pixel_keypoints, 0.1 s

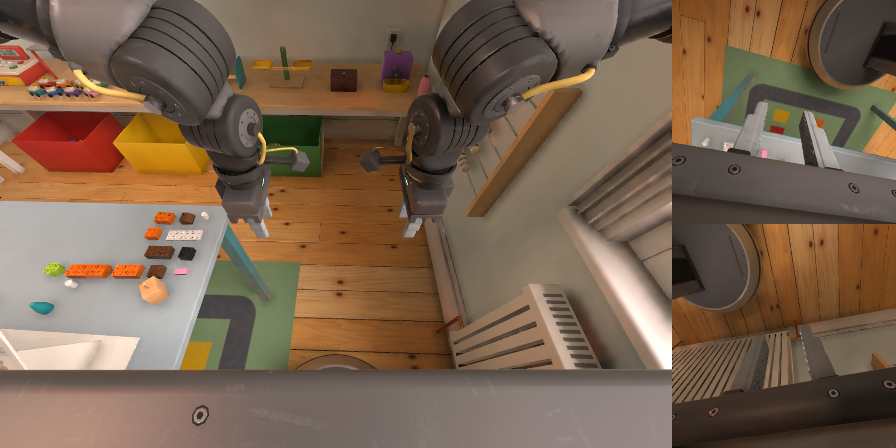R 134 -4 479, 0 57 82, 0 -82 57, 36. L -137 -4 480, 0 57 82, 0 82 -57, 36. Base. Head 0 55. Camera 622, 0 -57 -82

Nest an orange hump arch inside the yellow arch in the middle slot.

R587426499 L408427499 B432500501 E500500
